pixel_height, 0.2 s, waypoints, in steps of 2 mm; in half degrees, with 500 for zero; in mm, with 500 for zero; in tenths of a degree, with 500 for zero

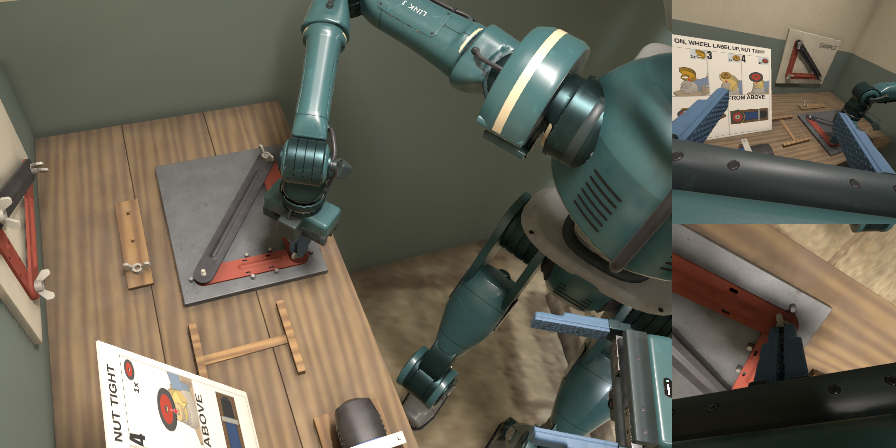R 14 816 555, 0 100 0, 87 0 -50, 4. L 257 541 228, -98 9 20, 19 -4 98, 110. Base. Camera 1679, 7 80 59, 100 -9 0

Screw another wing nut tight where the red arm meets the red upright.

R298245431500547500497
